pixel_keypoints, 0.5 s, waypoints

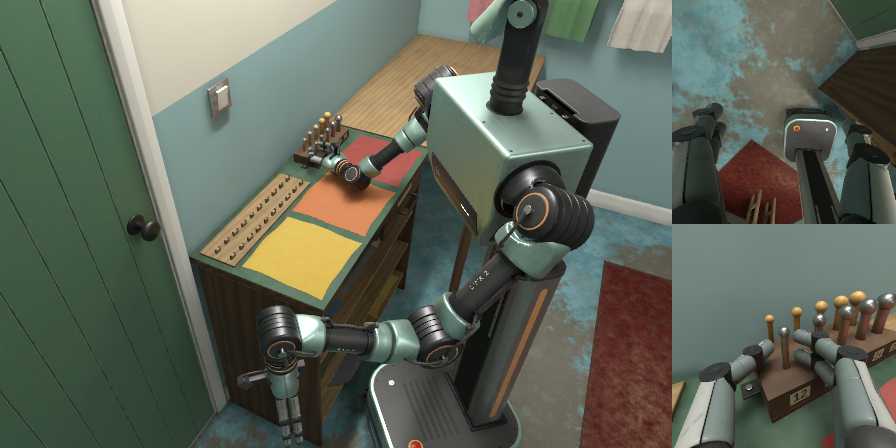R -72 -269 1780, -60 -50 62, 80 -39 46, 21, tips 0 -20 146, 12 18 147, -12 18 146. L -100 363 1005, -1 76 65, -24 -64 73, 126, tips 0 75 145, 12 -74 147, -12 -74 147. Base. Camera 1828, 1 -75 -66

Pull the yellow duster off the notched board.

R502410495475392493487385496t500499500i500501500m500501500 L446717500444721500456818500 B500500500
